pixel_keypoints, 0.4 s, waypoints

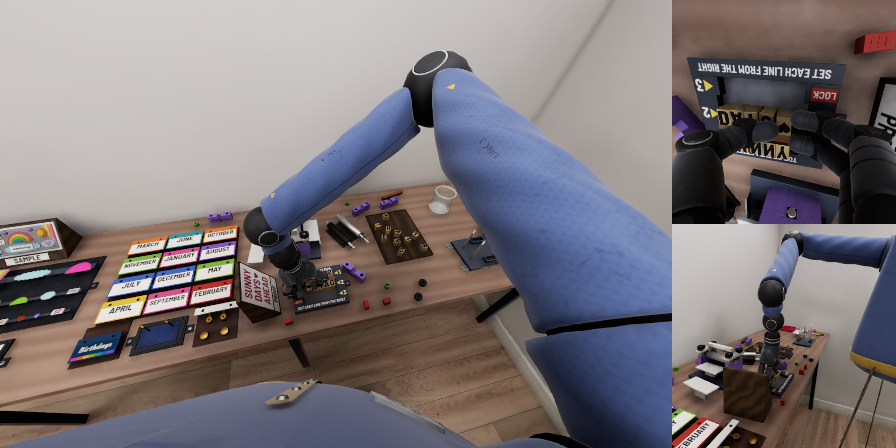R -93 216 771, 16 57 81, -97 26 1, 12, tips 0 -18 158, 15 16 160, -15 16 160. Base. Camera 754, 0 -67 -74

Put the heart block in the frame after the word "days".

R462572501477590500467595501t500498500i500503500m500503500 B500500500
